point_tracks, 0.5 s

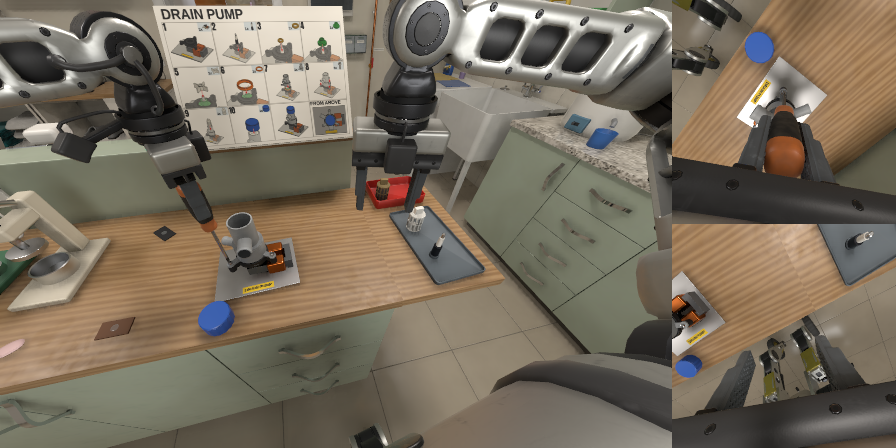R 77 -35 354, 0 72 69, 100 5 -5, 66. L -232 -30 378, -2 73 68, -65 -53 55, 29. Base. Head -20 44. Camera 473, 0 -72 -69
0: (398.8, 123.1, 0.271)
1: (356.5, 199.8, 0.357)
2: (411.3, 202.4, 0.352)
10: (161.0, 134.1, 0.296)
11: (193.0, 198.4, 0.392)
12: (202.0, 212.6, 0.365)
base: (0.000, 0.000, 0.000)
head: (-0.350, 0.767)

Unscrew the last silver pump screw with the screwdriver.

0: (398.8, 123.3, 0.271)
1: (356.4, 200.0, 0.357)
2: (411.3, 202.6, 0.352)
10: (159.2, 134.4, 0.295)
11: (201.8, 201.5, 0.385)
12: (191.6, 208.1, 0.372)
head: (-0.348, 0.766)
